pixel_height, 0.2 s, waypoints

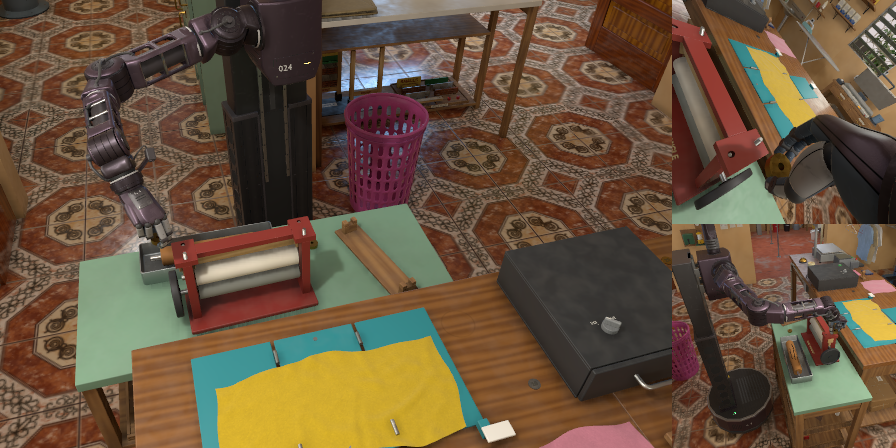R -347 828 885, 0 100 0, 71 0 -71, 24, tips 13 20 104, 20 56 106, 5 57 105, -8 36 47, -19 36 43. Base. Camera 1080, 1 66 75, 100 -2 0

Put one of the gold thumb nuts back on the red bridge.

R165236252500480500486t502521493i498489497m500489496r500499500l500499501 B500500500
